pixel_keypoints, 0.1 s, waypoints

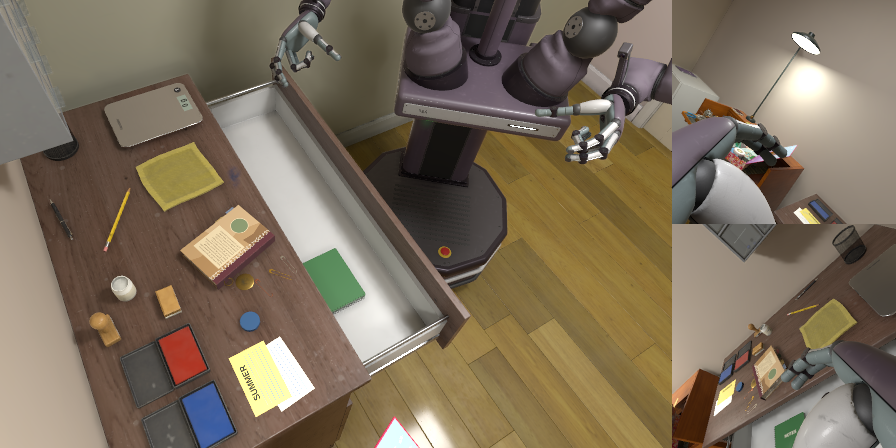R -60 -358 1123, 35 90 -28, -92 38 7, 114, tips 15 -25 137, 23 109 141, 6 109 141, -10 32 79, -24 29 81. L 415 -174 919, -97 25 5, -14 -70 70, 114, tips 15 25 137, 24 -109 141, 6 -109 141, -9 -32 70, -22 -32 63. Camera 1171, 6 -54 -84

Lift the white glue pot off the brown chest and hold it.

R457206500t500500500i500500500m500500500r501499497l502501485 L781336500t500500500i499500500m500500500r501500501l500500500
